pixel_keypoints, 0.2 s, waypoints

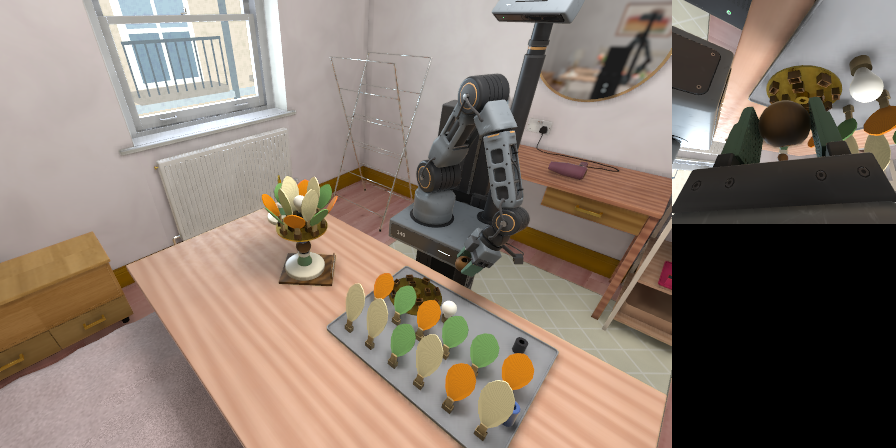R 389 118 982, -36 68 64, -8 66 -75, 50. Base. Camera 1573, -1 -84 -54

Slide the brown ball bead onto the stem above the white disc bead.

R640501507614527509617550520 B500500500
